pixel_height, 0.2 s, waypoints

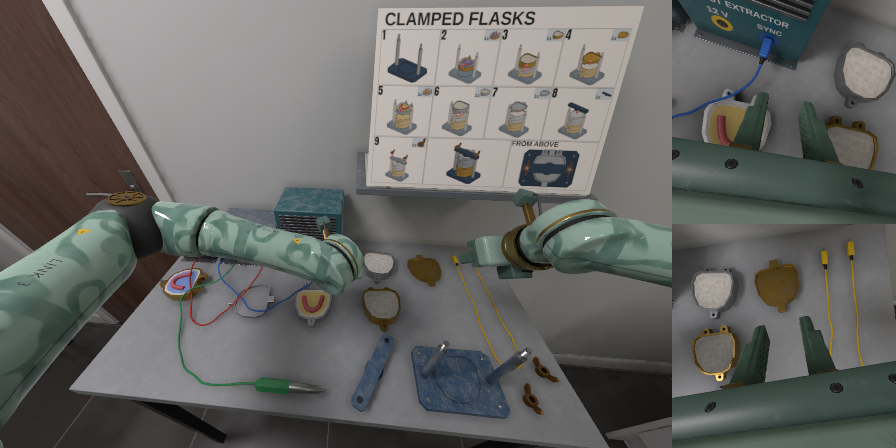R 294 354 322, -1 81 58, 100 -2 4, 32. L -6 430 356, -2 79 61, 100 1 2, 32. Base. Camera 556, 0 63 78, 100 0 0

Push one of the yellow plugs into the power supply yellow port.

R474257202 L333268125 B503449485
